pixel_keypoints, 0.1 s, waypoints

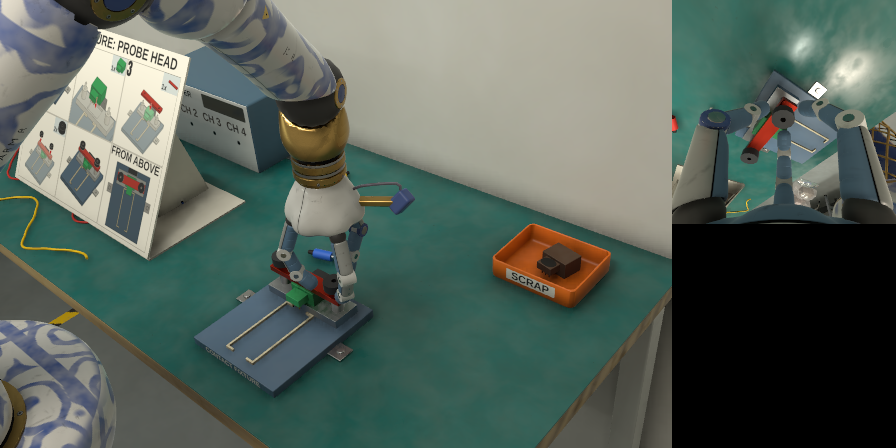R -4 68 926, 9 82 57, -62 49 -61, 39, tips 0 -27 147, 24 14 147, -24 14 146. Base. Camera 651, -11 -82 -57

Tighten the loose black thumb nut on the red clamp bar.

R485459501512561502479602499t500500500i500500500m500500500 B500500500
